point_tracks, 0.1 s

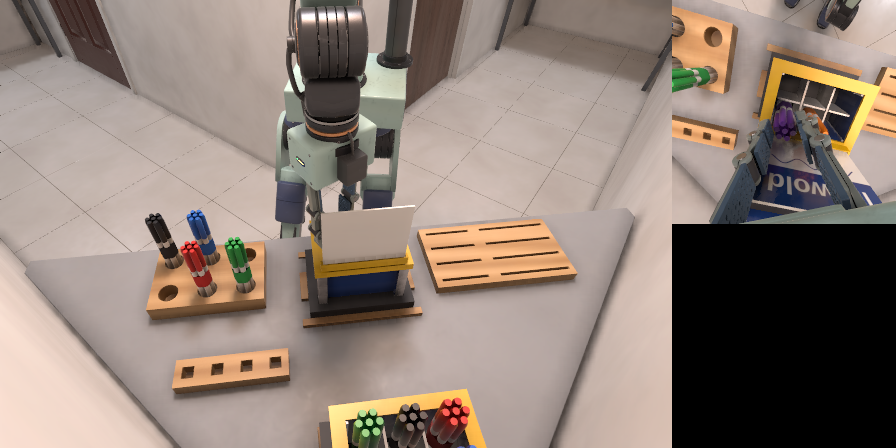R -4 8 603, 0 68 73, 80 -44 41, 33. Base. Camera 625, 0 -68 -73
0: (331.6, 166.4, 0.516)
1: (318.4, 235.7, 0.593)
2: (345.9, 220.4, 0.614)
base: (0.000, 0.000, 0.000)

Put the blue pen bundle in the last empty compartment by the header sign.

0: (331.5, 155.9, 0.503)
1: (318.0, 228.1, 0.580)
2: (346.1, 212.8, 0.602)
